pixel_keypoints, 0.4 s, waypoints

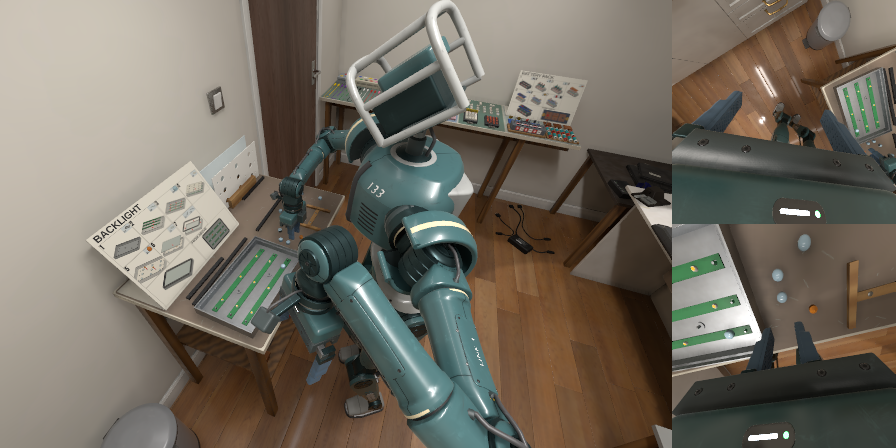R -155 33 1124, -6 72 69, 38 -62 68, 30. L -64 199 509, -26 78 57, -50 -61 61, 110. Base. Camera 884, 5 -72 -69

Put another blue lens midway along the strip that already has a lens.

R470439594467480589473470586 L476608500 B500500500
